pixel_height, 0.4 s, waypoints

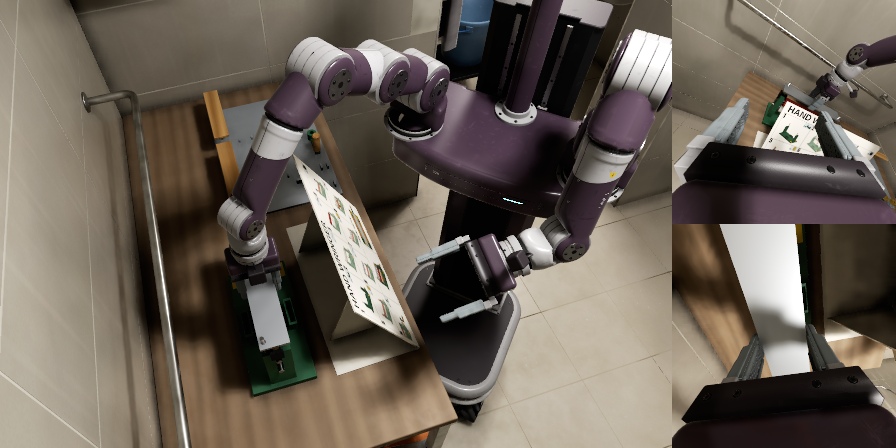R -182 972 581, 0 100 0, 96 0 28, 58. L 143 826 485, -92 32 -22, -32 -34 88, 94. Base. Camera 1170, -2 80 60, 100 3 0

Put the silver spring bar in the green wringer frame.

R259286196500500500515 L435286344500500500500 B500500500
